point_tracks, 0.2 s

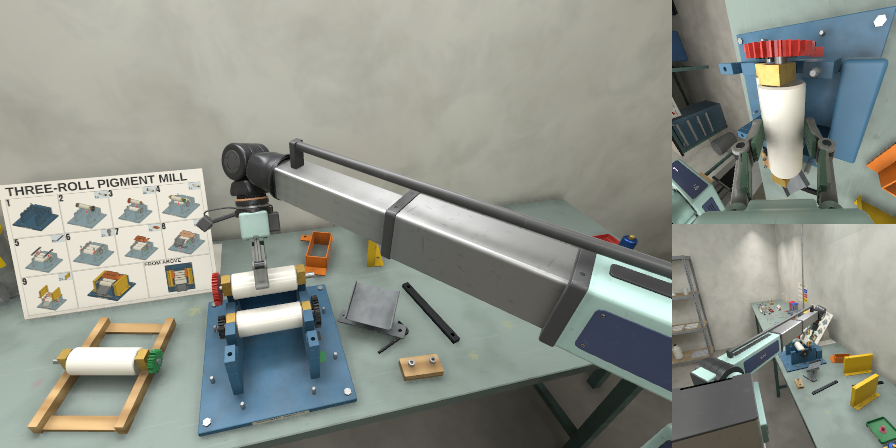R -147 106 697, 9 99 14, -20 -12 97, 49. Base. Camera 648, 1 -81 -58
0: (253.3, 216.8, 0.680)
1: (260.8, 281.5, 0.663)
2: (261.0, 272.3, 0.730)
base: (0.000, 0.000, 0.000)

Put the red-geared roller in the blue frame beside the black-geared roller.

0: (254.5, 218.1, 0.684)
1: (262.0, 281.8, 0.672)
2: (262.0, 273.9, 0.729)
